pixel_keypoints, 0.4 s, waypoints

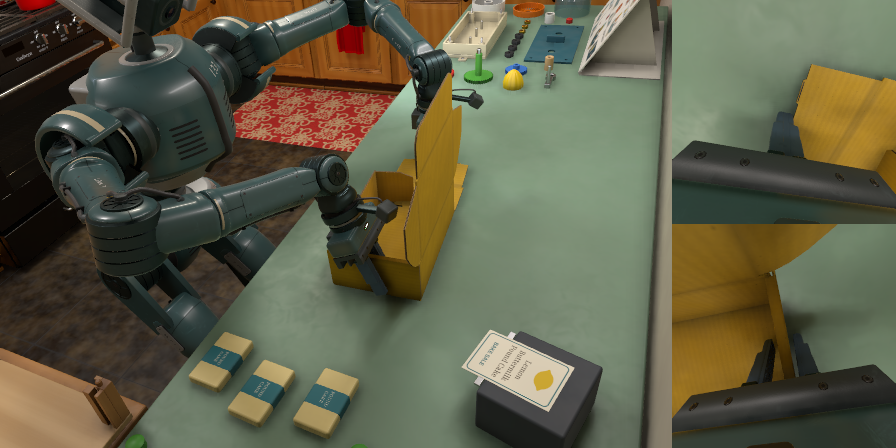R 77 94 936, 46 80 38, -36 56 -75, 27. L 218 -143 1237, 14 79 60, -35 61 -71, 0. Base. Camera 675, -12 -79 -61

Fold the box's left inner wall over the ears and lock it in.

R512505507550578504542604504 L595325493596404493598397493 B500499499
